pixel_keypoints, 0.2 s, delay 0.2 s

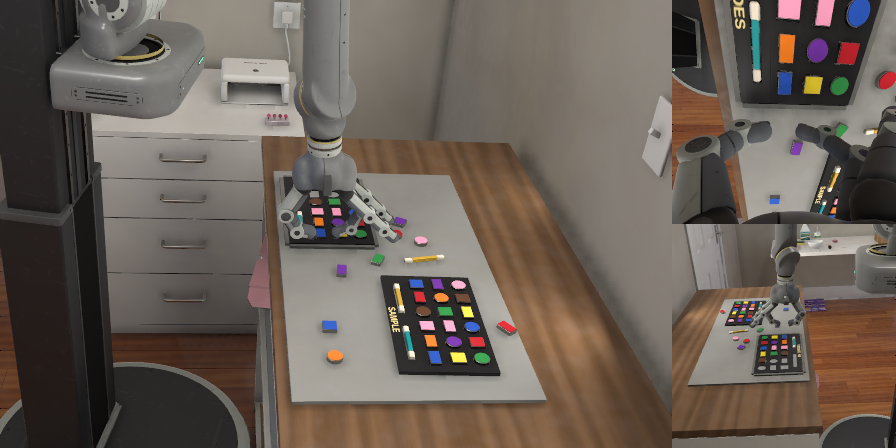R -22 21 1615, -1 85 52, 99 -4 9, 28, tips 0 -27 158, 30 124 158, 0 25 160, -30 124 158. Base. Camera 899, 8 -85 -52

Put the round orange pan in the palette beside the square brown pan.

R490466451475555454506553454t500500501i500501499m500500500r500501499 B500500500
